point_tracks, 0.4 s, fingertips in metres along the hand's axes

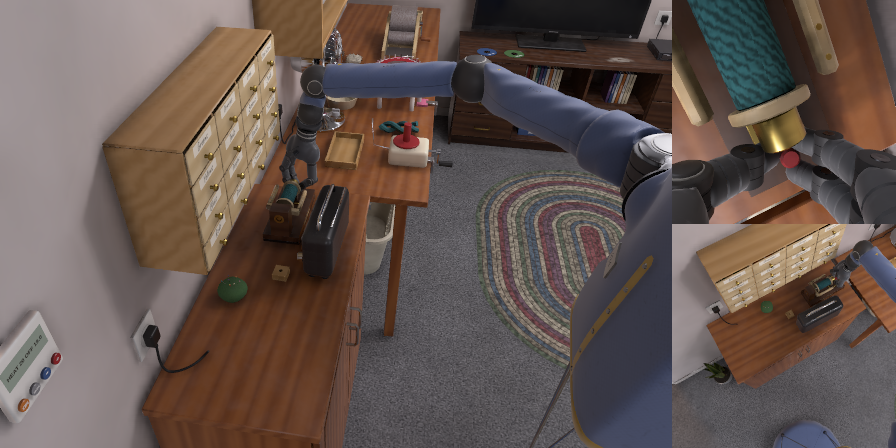R -125 -128 1727, -20 75 64, -80 -49 33, 4, tips 0 -14 176, 15 12 178, -15 13 178. Camera 1074, 0 -77 -63
0: (301.9, 151.8, 1.650)
1: (298.9, 184.7, 1.723)
2: (293.1, 181.2, 1.731)
3 thumb: (0.000, -0.014, 0.176)
4 index: (0.015, 0.012, 0.178)
5 middle: (-0.015, 0.013, 0.178)

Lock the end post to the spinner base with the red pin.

0: (301.9, 154.9, 1.658)
1: (298.5, 187.3, 1.731)
2: (293.6, 184.3, 1.738)
3 thumb: (0.000, -0.006, 0.173)
4 index: (0.015, 0.007, 0.177)
5 middle: (-0.015, 0.007, 0.176)
